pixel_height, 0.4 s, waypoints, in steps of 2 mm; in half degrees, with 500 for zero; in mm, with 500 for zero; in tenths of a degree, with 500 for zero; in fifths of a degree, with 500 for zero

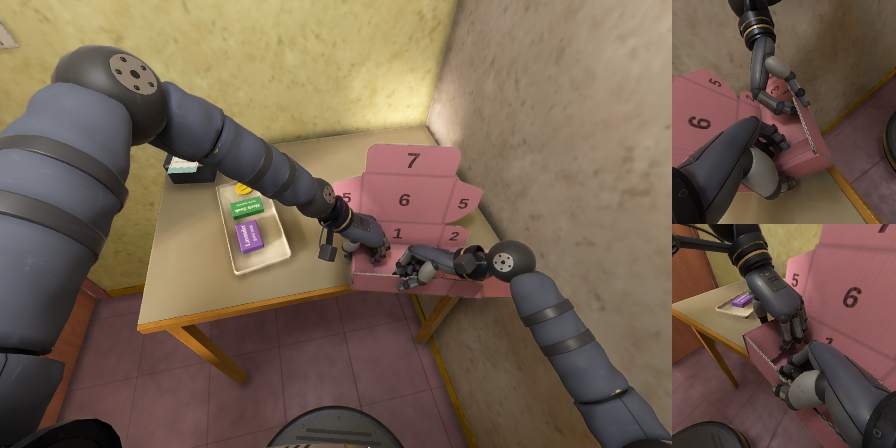R 139 600 301, -51 82 -27, -44 1 90, 0, tips 18 39 124, 21 54 125, 4 47 122, -12 46 119, -27 52 109. L 62 601 362, -3 100 1, -100 -3 -6, 37, tips 9 -18 124, 21 -68 124, 4 -73 124, -12 -72 122, -27 -74 109. Base. Head 3 52. Camera 1442, 0 79 61, 100 0 0

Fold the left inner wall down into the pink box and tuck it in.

R405281421499499500501t501498500i502502500m500501500r500502500l500502500 L364259419499500501484t507462487i499513496m500507498r500504499l500500500 B500500500
